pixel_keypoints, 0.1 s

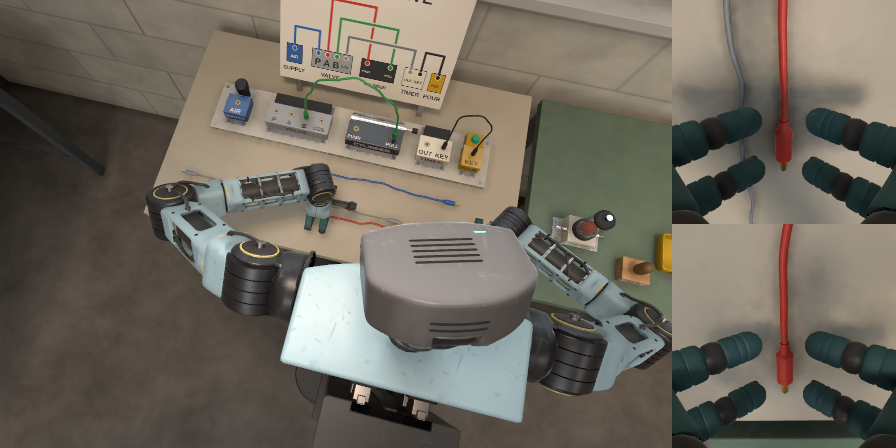R 371 66 1139, -1 27 96, 24 -93 27, 23, tips 19 -20 109, 19 20 109, -19 20 109, -19 -20 109. L -39 -30 1166, 0 27 96, -24 93 -27, 24, tips 19 20 109, 19 -20 109, -19 -20 109, -19 20 109. Base. Camera 1136, 0 -27 -96

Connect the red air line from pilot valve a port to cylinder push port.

R652523518634552515638524517t500500500i500500500m500500500r500500500 L484464516483498514488472516t500500500i500501500m500500499r500501500 B500500500
